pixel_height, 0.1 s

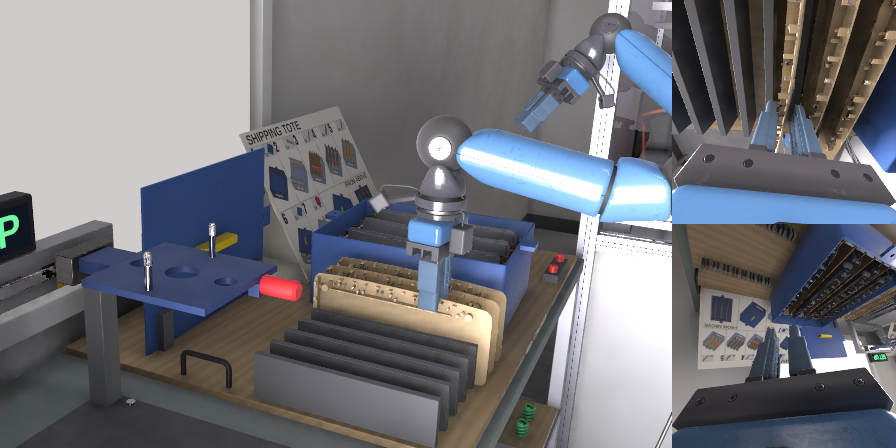R 372 241 1472, -65 75 -12, 18 0 -98, 16. L 153 424 1025, 0 100 0, 54 0 84, 20. Base. Camera 549, 1 30 95, 100 -3 0

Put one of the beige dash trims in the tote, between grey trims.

R526121307 L432297124500500500480 B500500500
